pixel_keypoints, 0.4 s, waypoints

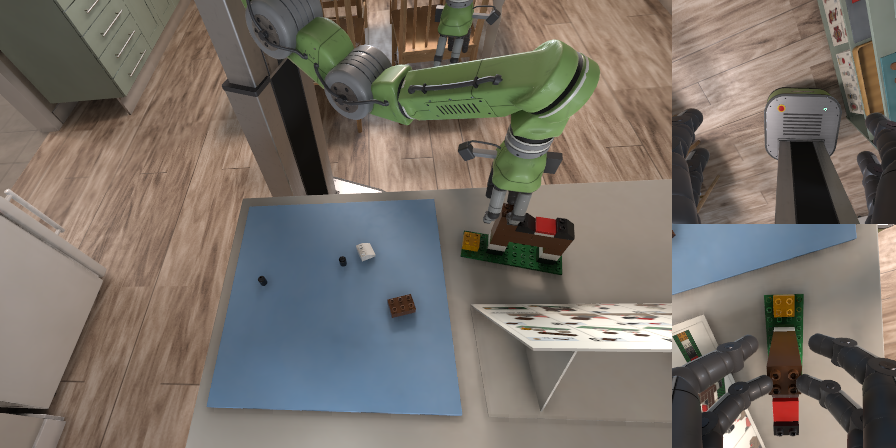R 293 -32 647, 13 55 82, 28 -82 50, 40, tips 19 -28 147, 18 28 147, -18 18 144, -18 -18 144. L 291 -408 924, 13 55 83, -42 79 -46, 126, tips 18 74 147, 18 -74 147, -18 -74 147, -18 74 147. Base. Camera 1565, -13 -55 -83

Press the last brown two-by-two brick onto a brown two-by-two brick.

R683402497662494496663451500t500501500i500499500m500484495r500517494 L621190498605287499621236499
